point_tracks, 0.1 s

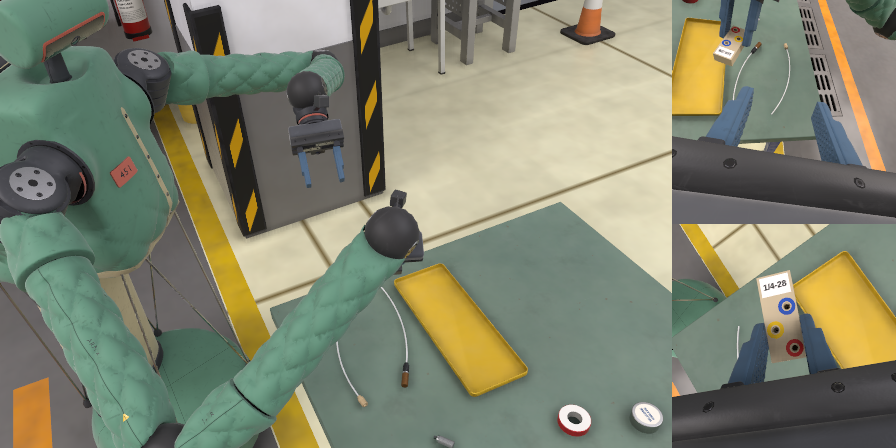R 106 69 1174, 8 26 96, 100 -8 -6, 32. L -24 -95 1247, 19 93 -32, -98 18 -7, 58. Camera 984, -9 -76 -64
0: (390.3, 244.7, 1.058)
1: (376.2, 259.2, 1.176)
2: (402.8, 257.3, 1.173)
10: (313.2, 126.2, 1.285)
11: (305.0, 180.4, 1.244)
12: (342.2, 174.0, 1.250)

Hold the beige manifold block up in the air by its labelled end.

0: (364.2, 236.0, 1.062)
1: (352.6, 251.7, 1.178)
2: (373.6, 249.3, 1.178)
10: (314.0, 137.0, 1.279)
11: (305.1, 192.1, 1.239)
12: (342.5, 185.9, 1.244)
